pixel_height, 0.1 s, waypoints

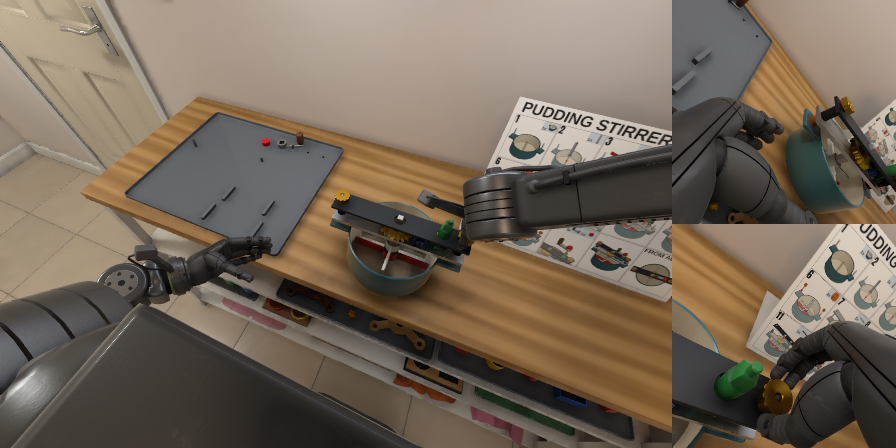R 228 428 285, 0 100 -1, 63 1 78, 28, tips 12 18 104, 20 58 105, 5 59 105, -8 33 51, -18 33 46. L -139 463 261, 99 3 -12, -10 -36 -93, 81, tips 13 10 103, 18 -89 104, 3 -90 105, -11 -90 102, -24 -88 86. Base. Camera 589, 0 81 59, 100 0 0

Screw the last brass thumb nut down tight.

R466235160500424501494t501504500i500498500m500498500r500500504l500500504 L257257126500500501500 B500500500
